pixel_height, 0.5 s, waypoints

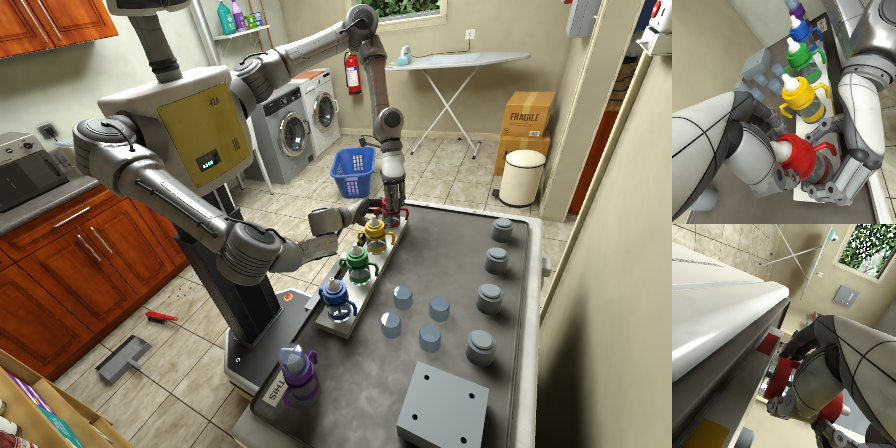R 80 607 801, 94 30 -17, 18 0 98, 50, tips 13 17 134, 25 84 136, 6 84 136, -12 83 131. L 89 535 799, 1 100 0, 5 0 100, 45, tips 14 -22 134, 25 -83 136, 7 -82 135, -12 -76 131. Base. Camera 658, -10 60 80, 99 16 0

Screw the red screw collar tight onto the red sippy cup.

R389218051500500500485t502534491i499482496m500491498r500496499 L391200121501631501485t503461487i498526494m500514497r500500500 B500500500
